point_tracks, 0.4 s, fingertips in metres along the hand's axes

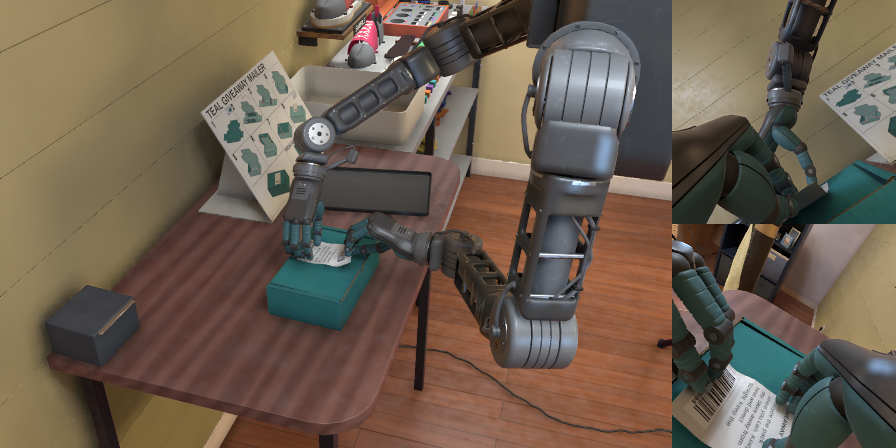R -49 46 1449, 9 86 50, -36 50 -79, 34, tips 16 21 124, 21 71 126, 4 69 124, -13 72 122. L 36 42 1425, -72 38 59, 58 78 21, 0, tips 14 -38 125, 20 -49 125, 4 -50 125, -12 -46 121. Base. Camera 1741, -2 -84 -54
0: (303.9, 193.5, 1.389)
1: (315.8, 239.1, 1.471)
2: (305.4, 253.3, 1.428)
3 thumb: (0.016, 0.021, 0.124)
4 index: (0.021, 0.071, 0.126)
5 middle: (0.004, 0.069, 0.124)
6 ring: (-0.013, 0.072, 0.122)
10: (399.9, 221.5, 1.354)
11: (356.1, 248.3, 1.427)
12: (350.2, 240.4, 1.422)
13 thumb: (0.014, -0.038, 0.125)
14 index: (0.020, -0.049, 0.125)
15 middle: (0.004, -0.050, 0.125)
16 ring: (-0.012, -0.046, 0.121)
base: (0.000, 0.000, 0.000)

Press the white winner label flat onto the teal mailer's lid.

0: (304.4, 196.5, 1.396)
1: (316.6, 241.7, 1.477)
2: (306.3, 255.8, 1.434)
3 thumb: (0.013, 0.024, 0.125)
4 index: (0.021, 0.072, 0.126)
5 middle: (0.003, 0.075, 0.127)
6 ring: (-0.013, 0.072, 0.121)
10: (400.0, 221.5, 1.354)
11: (360.5, 254.0, 1.430)
12: (346.0, 234.6, 1.419)
13 thumb: (0.015, -0.020, 0.123)
14 index: (0.020, -0.063, 0.125)
15 middle: (0.003, -0.067, 0.125)
16 ring: (-0.012, -0.064, 0.122)
